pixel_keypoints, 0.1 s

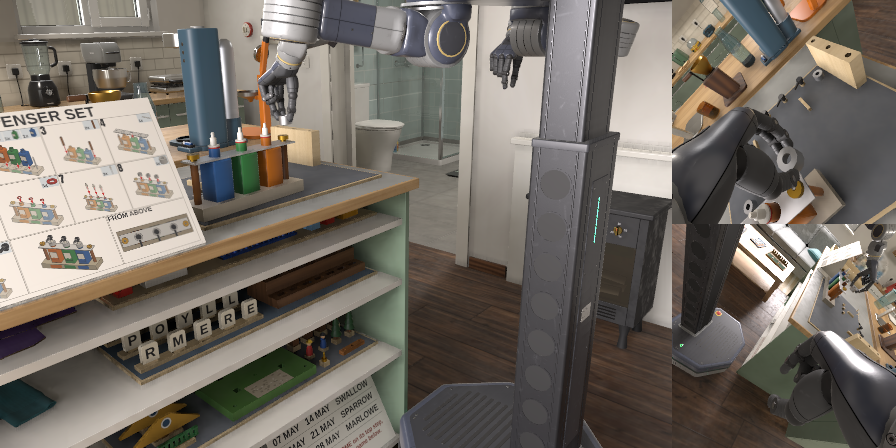R 511 -414 1674, 3 95 31, -67 25 -70, 18, tips 15 24 124, 15 70 126, 7 43 74, -10 40 66, -21 39 59. L -122 -262 1365, 4 94 33, 60 24 -76, 25, tips 15 -27 124, 24 -67 125, 6 -67 125, -10 -42 56, -22 -42 51. Base. Camera 1247, -3 -95 -32

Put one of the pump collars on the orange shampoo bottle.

R673226500673289498669290502t500500500i500500500m500500500r500500500l500500500 L433248466442330471434328463t501487497i499507498m500505498r500500501l501501501 B500500500
